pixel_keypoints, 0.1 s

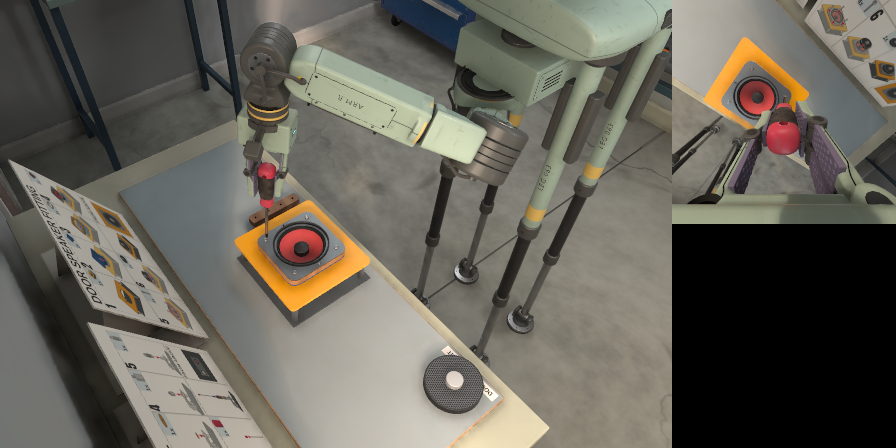R -119 -70 957, -10 69 72, -97 -23 8, 28. Base. Camera 921, 0 -66 -75

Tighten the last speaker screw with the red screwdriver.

R429355499442436507419440493 B500500500
